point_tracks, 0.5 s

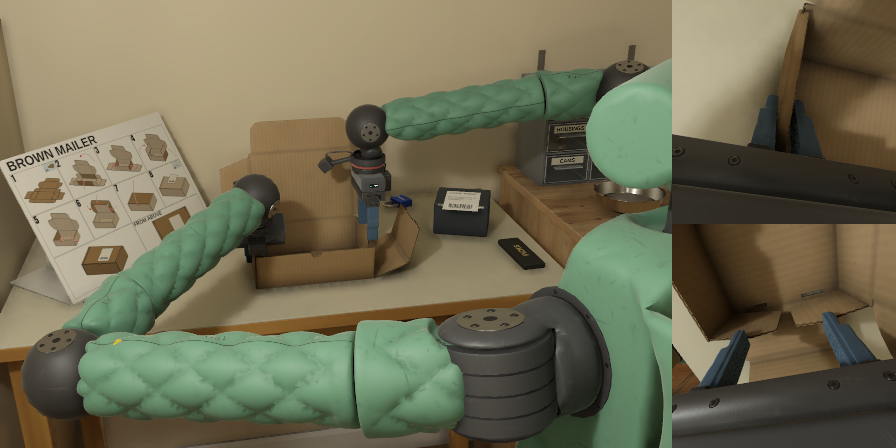R 65 3 1589, 2 92 38, -17 -38 91, 78. L -164 64 1572, -9 53 84, 98 -8 16, 14. Camera 698, -2 -92 -38
0: (366.9, 169.1, 1.543)
1: (372.1, 234.0, 1.544)
2: (361.9, 215.9, 1.634)
10: (254.5, 223.1, 1.471)
11: (262.9, 253.7, 1.575)
12: (245.9, 255.2, 1.569)

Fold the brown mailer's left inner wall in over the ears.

0: (366.6, 169.6, 1.544)
1: (371.9, 234.6, 1.545)
2: (361.6, 216.2, 1.635)
10: (253.2, 223.3, 1.472)
11: (260.3, 254.0, 1.575)
12: (246.9, 255.3, 1.571)
